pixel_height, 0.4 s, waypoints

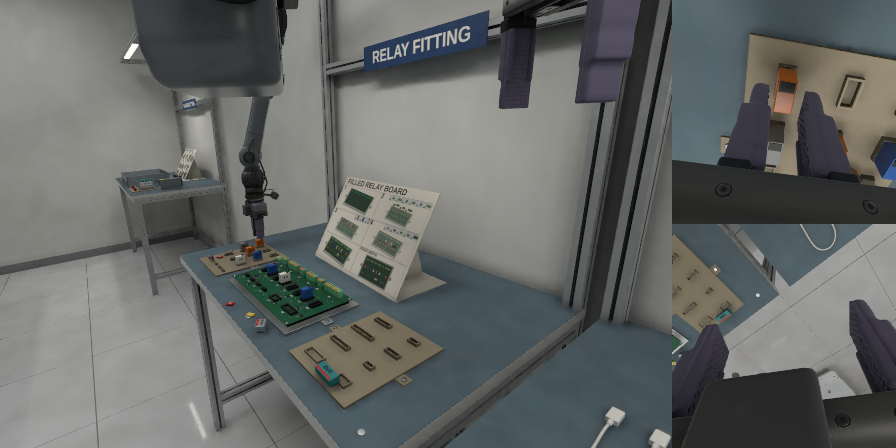R 194 -19 339, 0 100 0, 13 0 -99, 94. L -306 388 1266, 0 100 0, 57 0 -82, 24. Base. Camera 443, -1 28 96, 100 4 0

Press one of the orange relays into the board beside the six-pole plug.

R549091462 L258239030500499500500 B500500500
